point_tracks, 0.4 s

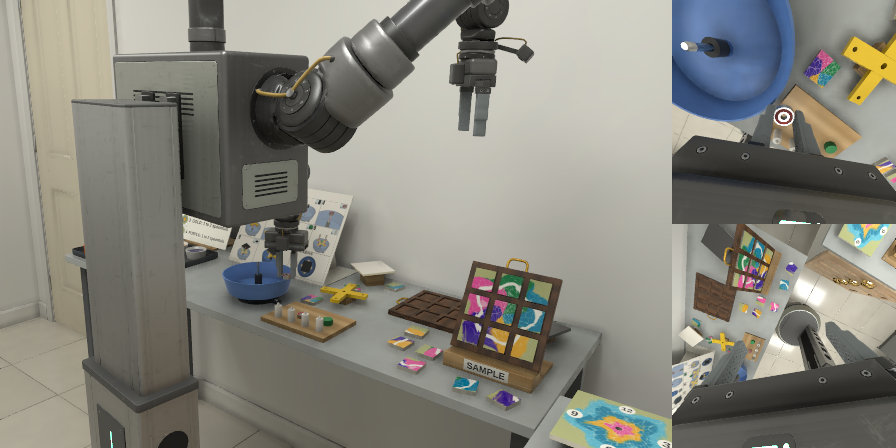R 253 -181 1057, -2 97 24, 1 24 -97, 110. L -136 135 1556, -2 97 25, 97 7 -21, 26. Base. Camera 1415, 2 -97 -24
0: (475.7, 59.1, 1.028)
1: (462.4, 123.4, 1.120)
2: (479.2, 128.9, 0.994)
10: (285.6, 229.8, 1.526)
11: (293.7, 272.8, 1.551)
12: (277.7, 271.2, 1.561)
base: (0.000, 0.000, 0.000)

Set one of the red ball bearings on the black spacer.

0: (475.3, 59.0, 1.029)
1: (462.1, 123.3, 1.121)
2: (478.8, 128.7, 0.995)
10: (266.1, 212.8, 1.581)
11: (269.9, 254.2, 1.608)
12: (263.1, 253.6, 1.613)
